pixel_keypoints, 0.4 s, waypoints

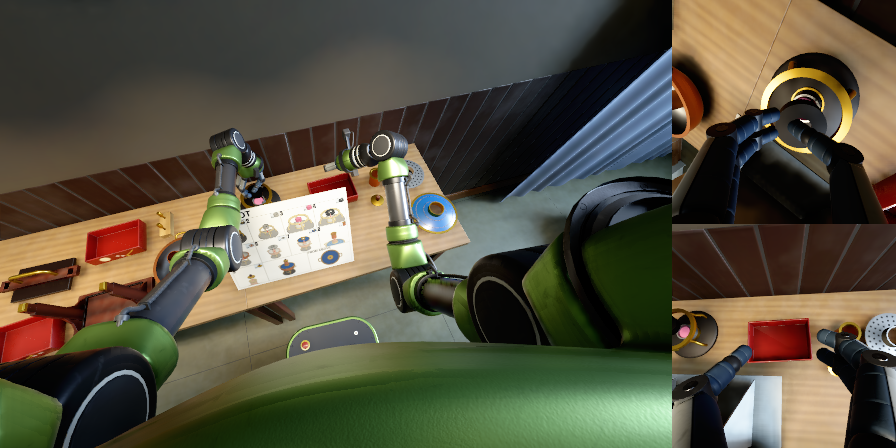R 20 -194 836, -19 -12 97, 94 -30 15, 71, tips 0 -45 145, 12 44 146, -12 44 146. L -314 -121 944, -24 61 75, 71 -42 57, 8, tips 0 13 145, 12 -13 147, -12 -13 147. Base. Camera 907, 0 -44 -90

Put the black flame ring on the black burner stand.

R514403500491417499519403501t500499500i500500500m500500500 L416421537419457530415459537t500491497i500509496m500509497 B500500500
